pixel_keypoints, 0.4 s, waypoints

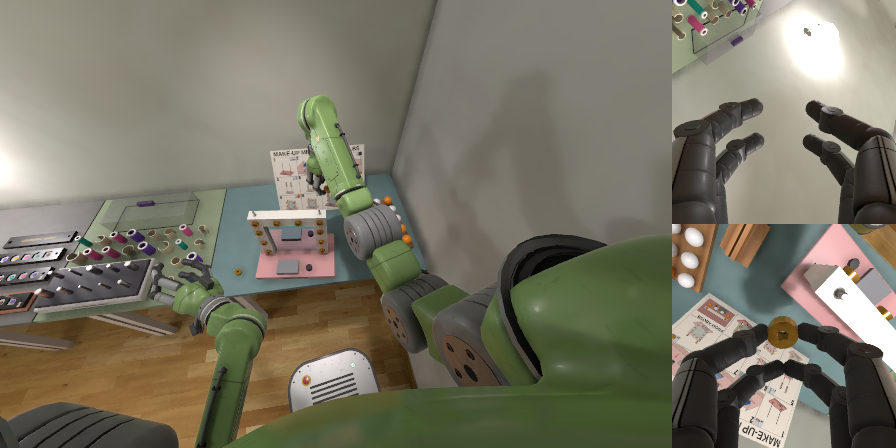R -40 -130 751, 2 51 86, -72 61 -35, 22, tips 19 -19 146, 18 19 146, -18 6 142, -18 -7 142. L -387 113 531, -83 -40 40, -44 3 -90, 38, tips 18 27 147, 18 -27 147, -18 -27 147, -18 27 147. Base. Camera 1663, 0 -58 -82

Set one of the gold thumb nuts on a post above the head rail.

R485400503490438499485444506t500511496i500484494m500496498r500503498 L367609503322573497352565509t500500500i500500500m500499500r500500500 B470504502
